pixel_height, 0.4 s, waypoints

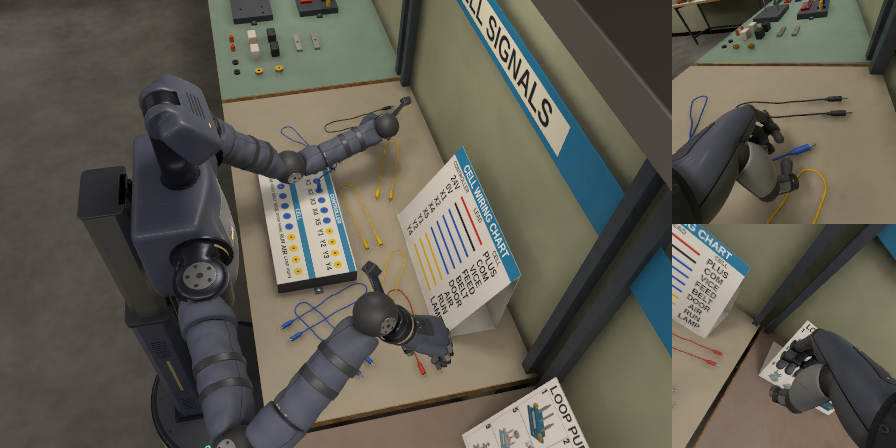R 170 1028 499, 0 100 0, 98 0 19, 24, tips 15 28 125, 21 66 125, 4 66 125, -12 67 122, -28 69 109. L 157 1338 1417, 32 89 32, 69 1 -72, 13, tips 17 -27 106, 18 -67 108, 6 -44 74, -10 -40 66, -22 -39 59. Base. Camera 1385, 1 79 61, 100 -1 0

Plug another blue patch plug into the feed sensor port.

R420347358500500500499t500500500i500500500m500500500r500500500l500500500 L379132043500500500501t500500500i500499500m500500500r500500500l500500500 B500500500
